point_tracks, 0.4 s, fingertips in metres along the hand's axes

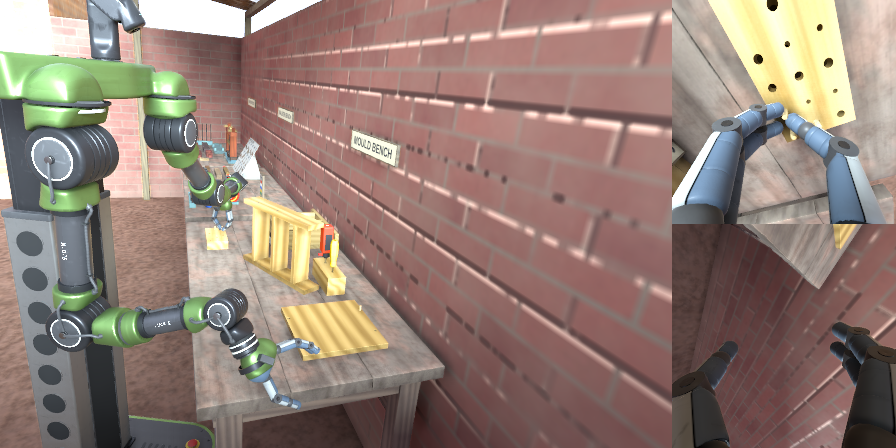R -73 341 958, 79 45 42, 27 -86 43, 104, tips 0 -61 145, 12 60 147, -12 60 147. L -535 14 2009, -8 95 32, -98 -13 14, 2, tips 0 11 145, 12 -9 147, -12 -8 146. Base. Camera 745, 8 -95 -31
0: (256.2, 357.5, 0.908)
1: (293.8, 403.5, 0.932)
2: (310.5, 347.6, 0.985)
3 thumb: (0.000, -0.061, 0.145)
4 index: (0.012, 0.060, 0.147)
5 middle: (-0.012, 0.060, 0.147)
10: (221.5, 201.5, 1.971)
11: (219.4, 225.7, 2.010)
12: (223.7, 226.3, 2.007)
13 thumb: (0.000, 0.011, 0.145)
14 index: (0.012, -0.009, 0.147)
15 middle: (-0.012, -0.008, 0.146)
base: (0.000, 0.000, 0.000)

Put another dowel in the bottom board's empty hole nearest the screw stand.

0: (256.3, 357.5, 0.908)
1: (293.8, 403.5, 0.932)
2: (310.5, 347.4, 0.985)
3 thumb: (0.000, -0.061, 0.146)
10: (221.9, 198.3, 1.966)
11: (219.9, 222.6, 2.005)
12: (223.9, 223.2, 2.002)
13 thumb: (0.000, 0.009, 0.145)
14 index: (0.012, -0.007, 0.146)
base: (0.000, 0.000, -0.001)
